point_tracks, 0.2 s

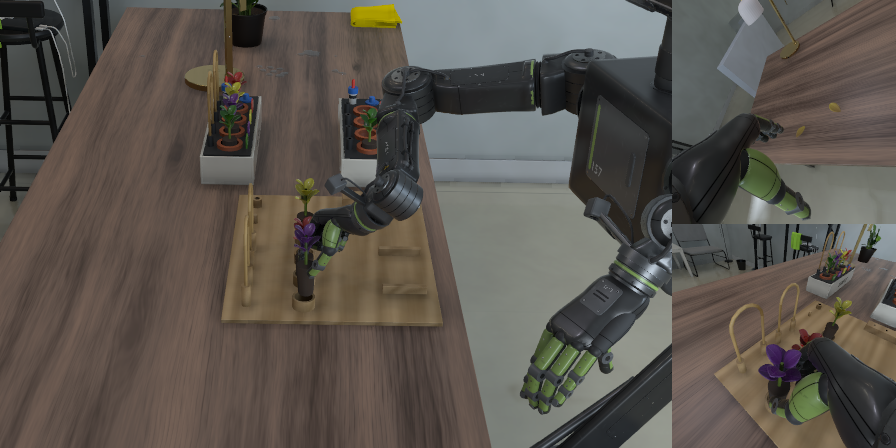R -48 68 1751, -48 84 23, -39 -44 81, 17, tips 15 24 125, 15 67 125, 7 44 64, -10 41 57, -21 41 52. L 279 185 1224, -3 87 49, 87 -22 44, 96, tips 15 12 123, 21 -106 124, 4 -106 125, -13 -107 122, -28 -104 102. Base. Camera 1008, 3 -87 -49
0: (340.8, 203.0, 1.723)
1: (310.7, 267.7, 1.736)
2: (302.9, 257.6, 1.766)
3: (0.015, 0.024, 0.125)
4: (0.015, 0.067, 0.125)
5: (0.007, 0.044, 0.064)
6: (-0.010, 0.041, 0.057)
7: (-0.021, 0.041, 0.052)
10: (583.4, 293.3, 1.165)
11: (604.8, 364.0, 1.250)
12: (530.1, 391.4, 1.198)
13: (0.015, 0.012, 0.123)
14: (0.021, -0.106, 0.124)
15: (0.004, -0.106, 0.125)
16: (-0.013, -0.107, 0.122)
17: (-0.028, -0.104, 0.102)
base: (0.000, 0.000, 0.000)

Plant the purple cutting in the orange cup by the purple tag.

0: (356.3, 189.8, 1.717)
1: (324.4, 252.8, 1.736)
2: (319.6, 246.8, 1.754)
3: (0.015, 0.032, 0.122)
4: (0.016, 0.060, 0.124)
6: (-0.010, 0.043, 0.057)
10: (583.5, 293.0, 1.165)
11: (604.8, 363.8, 1.250)
12: (530.2, 391.1, 1.198)
